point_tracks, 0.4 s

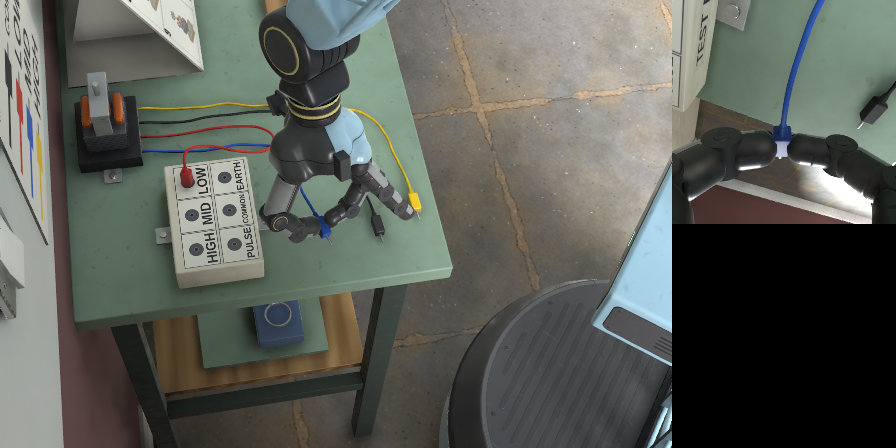R -16 3 1237, 4 74 68, 86 -37 35, 6, tips 0 -17 157, 30 106 171, 0 12 159, -30 104 173. Camera 1142, 4 -49 -87
0: (317.0, 150.2, 1.156)
1: (313.4, 229.2, 1.233)
2: (331.4, 221.3, 1.242)
3: (0.000, -0.017, 0.157)
4: (0.030, 0.106, 0.171)
5: (0.000, 0.012, 0.159)
6: (-0.030, 0.104, 0.173)

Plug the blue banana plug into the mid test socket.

0: (324.3, 147.2, 1.110)
1: (284.8, 208.0, 1.197)
2: (298.0, 203.4, 1.208)
3: (0.000, -0.003, 0.149)
4: (0.030, 0.099, 0.175)
5: (0.000, -0.009, 0.145)
6: (-0.030, 0.106, 0.171)
